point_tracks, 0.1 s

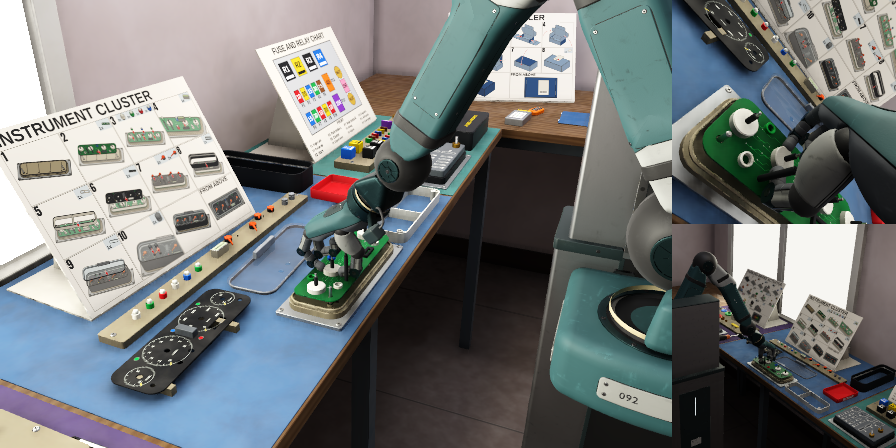R -6 78 960, 7 83 55, -90 -19 40, 13, tips 17 27 107, 17 65 109, 6 45 63. Base. Camera 514, -1 -90 -43
0: (325.7, 207.7, 0.894)
1: (340.7, 274.8, 0.953)
2: (322.1, 270.1, 0.967)
3: (0.017, 0.027, 0.107)
4: (0.017, 0.065, 0.109)
5: (0.006, 0.045, 0.063)
base: (0.000, 0.000, 0.000)

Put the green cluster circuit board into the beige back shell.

0: (325.3, 215.7, 0.901)
1: (336.5, 280.8, 0.963)
2: (325.2, 277.9, 0.971)
3: (0.017, 0.038, 0.102)
4: (0.020, 0.052, 0.103)
